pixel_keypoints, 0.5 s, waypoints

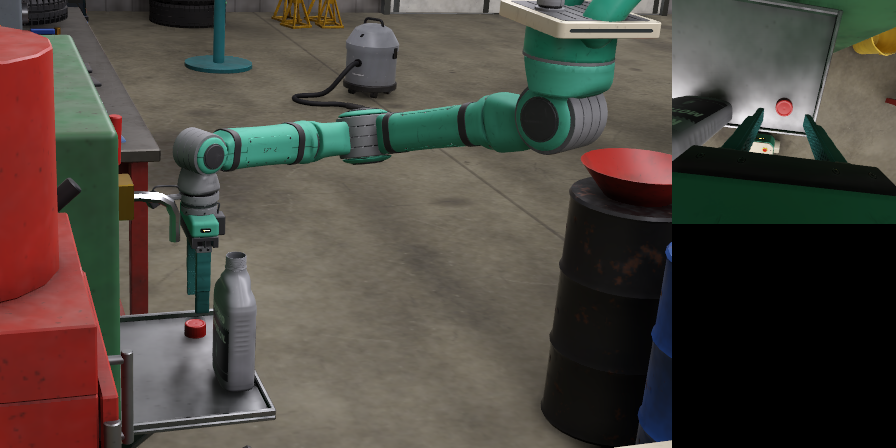R -250 132 2028, -5 94 34, -29 -34 90, 74. Camera 900, 6 -94 -34

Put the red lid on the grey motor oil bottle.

R362516499365623501357595498
